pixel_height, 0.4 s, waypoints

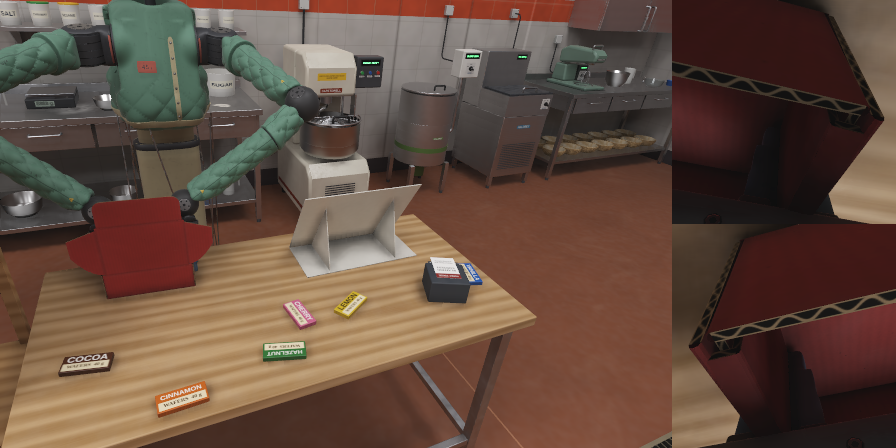R -641 818 1072, 11 94 -31, 94 0 33, 9. L -414 819 1151, 11 95 -30, 94 -1 33, 9. Base. Camera 841, 3 48 88, 100 -6 0

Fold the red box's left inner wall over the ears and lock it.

R108277025498500500526 L191265029498500500526 B500500500
